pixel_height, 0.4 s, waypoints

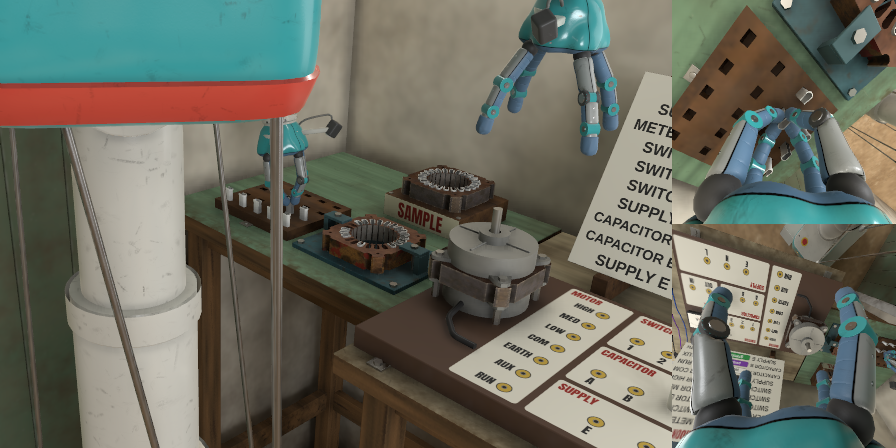R 231 212 781, 0 100 0, -28 0 96, 126, tips 0 -73 123, 72 0 123, 0 72 123, -72 0 123. L -50 489 1230, 17 98 -13, 71 -21 -67, 10, tips 0 11 123, 8 0 123, 0 -13 123, -9 0 123. Base. Camera 534, 2 40 92, 100 -6 0

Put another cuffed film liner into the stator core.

R548121322 L297177083501500501490t500495497i496500498m500506498r504500498 B500500500
